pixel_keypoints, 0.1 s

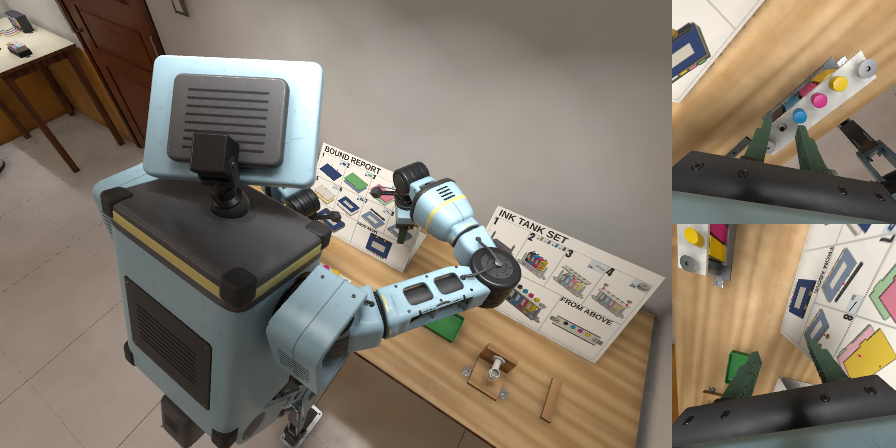R 190 17 1059, 1 63 78, 8 -77 63, 66. L -75 81 1095, 5 63 77, 1 77 -63, 34. Base. Camera 1037, -1 -63 -77

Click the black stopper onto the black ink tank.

R569466500563525500563491500 L454484527461532525461511524 B500500500
